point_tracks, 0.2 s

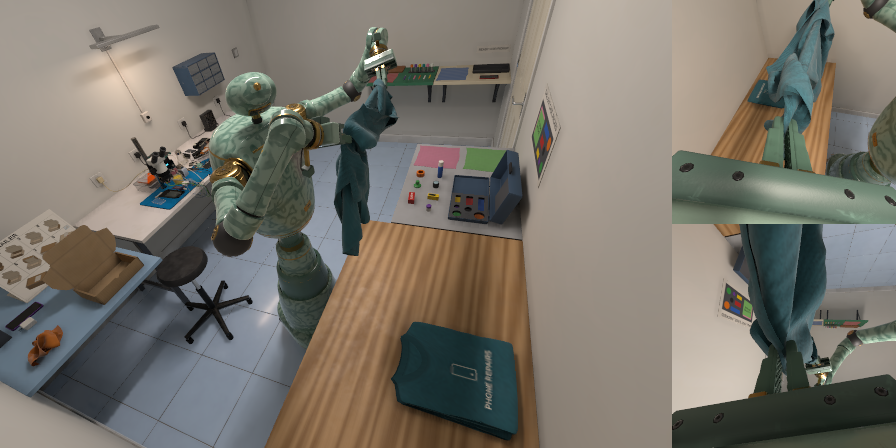R 24 -226 827, 62 -13 77, -78 -3 62, 8. L 167 -493 1096, 6 96 -29, -89 18 42, 4. Base. Camera 1884, -14 -73 -67
0: (313.6, 134.8, 0.734)
1: (348.0, 138.1, 0.818)
2: (339.7, 139.6, 0.835)
10: (378.6, 57.6, 1.130)
11: (378.8, 85.8, 1.101)
12: (385.2, 83.3, 1.091)
base: (0.000, 0.000, 0.000)

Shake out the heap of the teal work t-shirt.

0: (312.9, 135.3, 0.733)
1: (347.0, 138.6, 0.818)
2: (339.6, 139.9, 0.833)
10: (378.3, 57.5, 1.130)
11: (378.5, 85.7, 1.100)
12: (384.9, 83.2, 1.090)
